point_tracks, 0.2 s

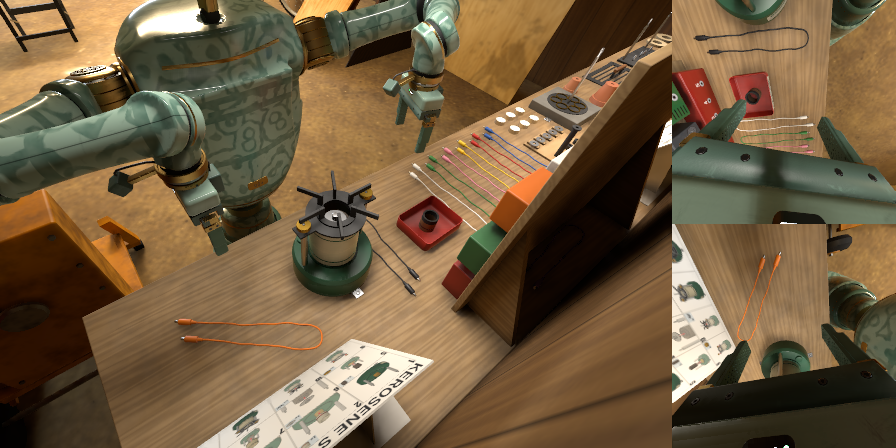R -225 5 587, -5 63 78, -60 -64 48, 100. L 174 -214 791, -5 63 78, -29 -75 59, 100. Base. Camera 746, 6 -62 -78
0: (185.7, 175.0, 0.494)
1: (221.0, 248.9, 0.559)
2: (192.6, 204.5, 0.616)
10: (421.9, 83.6, 0.698)
11: (398.6, 117.4, 0.826)
12: (420.2, 147.9, 0.755)
base: (0.000, 0.000, 0.000)

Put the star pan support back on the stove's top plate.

0: (185.6, 176.2, 0.494)
1: (220.3, 249.9, 0.559)
2: (191.9, 205.3, 0.616)
10: (422.1, 83.6, 0.698)
11: (398.7, 117.5, 0.826)
12: (420.4, 147.9, 0.756)
